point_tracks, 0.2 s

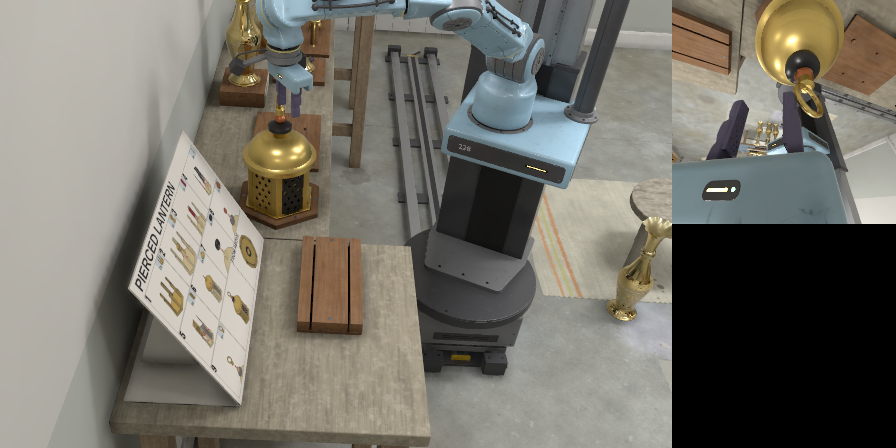R -105 -247 1410, -5 77 64, -55 -56 62, 42. Base. Camera 986, 6 -77 -63
0: (282.5, 42.7, 1.334)
1: (290.0, 106.0, 1.391)
2: (274.2, 91.9, 1.430)
base: (0.000, 0.000, 0.000)

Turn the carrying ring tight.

0: (272.5, 40.3, 1.339)
1: (280.4, 103.5, 1.396)
2: (264.9, 89.6, 1.435)
